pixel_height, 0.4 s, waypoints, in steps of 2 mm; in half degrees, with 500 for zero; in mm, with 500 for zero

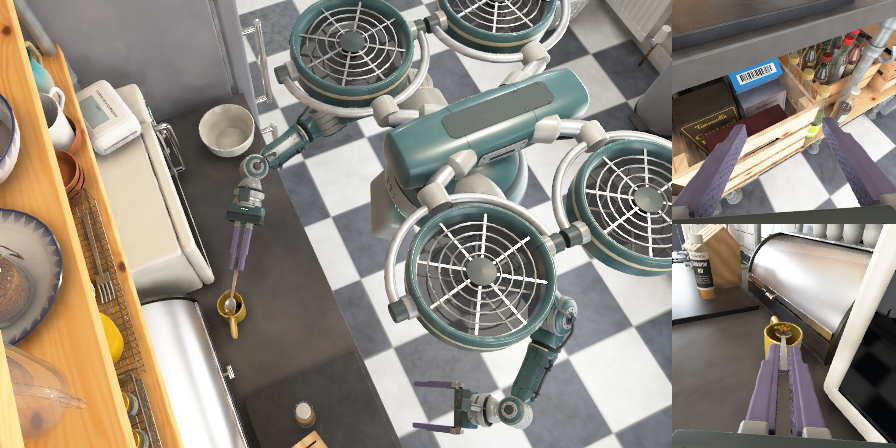R -218 1250 451, -15 29 -95, -99 0 16, 9. L 204 1395 161, -78 61 14, 8 -13 99, 80. Camera 2260, 1 91 41, 100 -1 0

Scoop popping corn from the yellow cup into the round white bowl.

R237261502486500502491 L418404433
